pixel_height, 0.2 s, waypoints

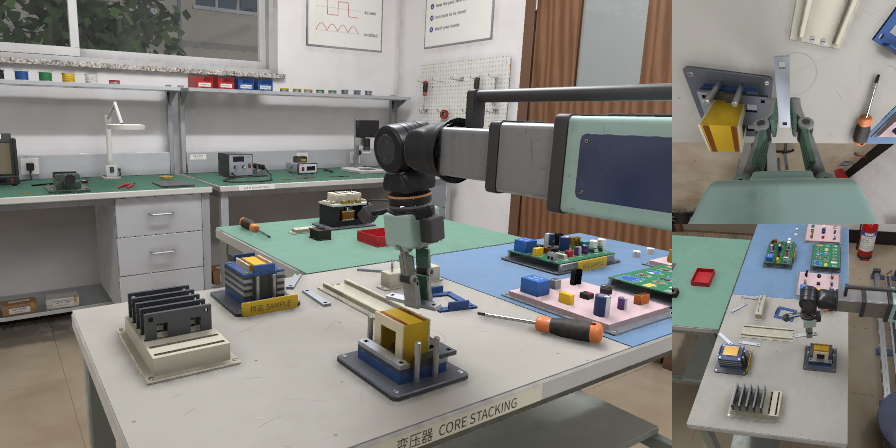R 130 264 804, 13 99 3, 71 -11 69, 15. Base. Camera 343, 0 19 98, 100 -2 0

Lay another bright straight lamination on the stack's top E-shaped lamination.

R437307079491519520494 B500500500
